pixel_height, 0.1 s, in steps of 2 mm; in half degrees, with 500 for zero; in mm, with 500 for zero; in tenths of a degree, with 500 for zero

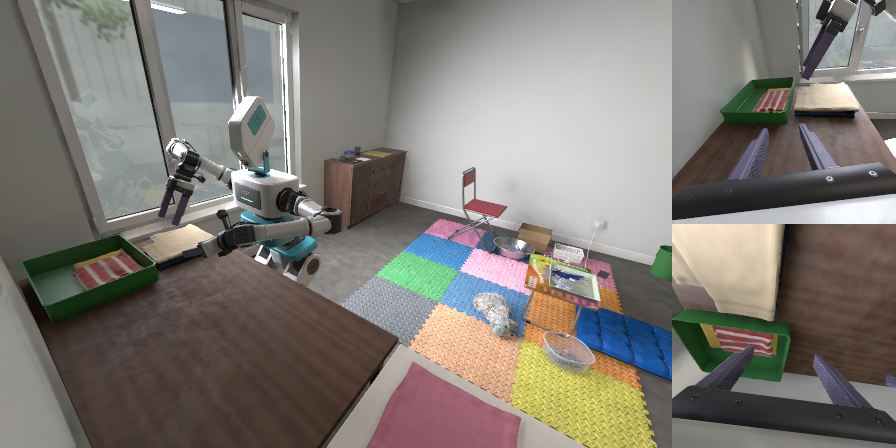R -666 472 1048, -30 87 -40, 79 0 -61, 110. L -479 503 859, -83 42 37, 41 0 91, 55. Base. Camera 1478, 1 41 91, 100 -3 0

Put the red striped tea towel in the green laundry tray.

done
